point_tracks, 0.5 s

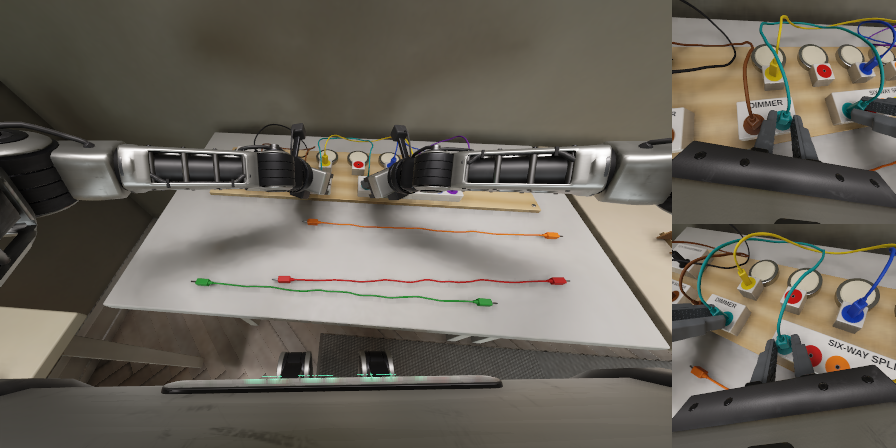R 87 -107 569, -36 -10 93, 86 -42 29, 21. L -40 -113 573, 29 -12 95, 91 33 -24, 21. Base. Head -1 55. Camera 464, 0 -57 -82
0: (399.0, 176.3, 0.457)
1: (362.7, 183.8, 0.563)
2: (375.7, 178.0, 0.575)
10: (298.2, 174.9, 0.459)
11: (326.5, 181.1, 0.568)
12: (312.2, 176.5, 0.578)
base: (0.000, 0.000, 0.000)
head: (-0.014, 0.961)

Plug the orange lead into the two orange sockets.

0: (416.9, 159.9, 0.392)
1: (372.0, 171.9, 0.497)
2: (386.5, 165.6, 0.509)
10: (284.5, 158.0, 0.394)
11: (319.4, 168.6, 0.503)
12: (303.4, 163.7, 0.512)
